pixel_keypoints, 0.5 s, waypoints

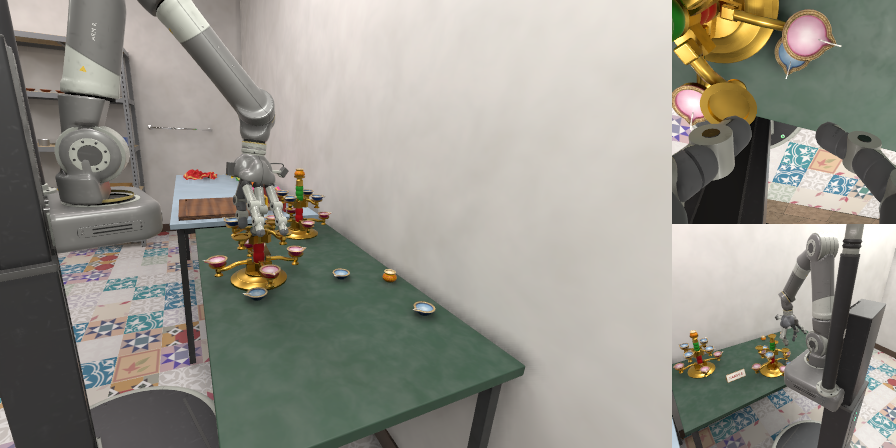R -224 -1 835, -12 97 19, 63 22 -74, 47, tips 0 -36 176, 30 123 159, 0 34 178, -30 124 157. Base. Camera 455, 5 -96 -28

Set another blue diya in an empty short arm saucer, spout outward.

R424450425416513459406529405t500488500i500501498m500512500r500500500 B500500500
